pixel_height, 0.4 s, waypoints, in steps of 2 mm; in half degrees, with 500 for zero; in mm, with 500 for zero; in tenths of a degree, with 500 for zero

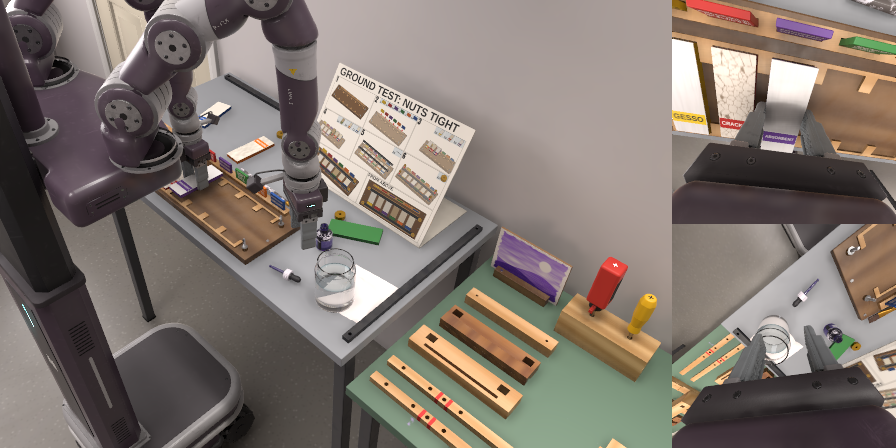R -48 827 877, 0 100 0, -35 0 94, 55. L -334 960 1207, 0 100 0, 71 0 -70, 49. Base. Camera 1828, 1 68 74, 100 -2 0

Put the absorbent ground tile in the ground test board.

R302231501500500500500 L195179431500500500490 B500500500
